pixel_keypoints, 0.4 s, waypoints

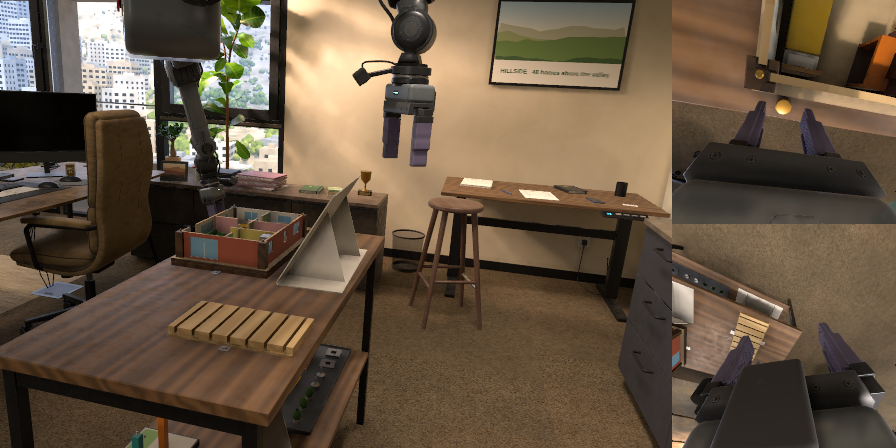R 121 -123 934, -5 97 25, 36 25 -90, 94. L -428 -16 1911, 18 96 19, -25 23 -94, 49. Base. Camera 544, 5 -97 -25

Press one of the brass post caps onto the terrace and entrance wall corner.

L376460505380511505388504505 B500500500
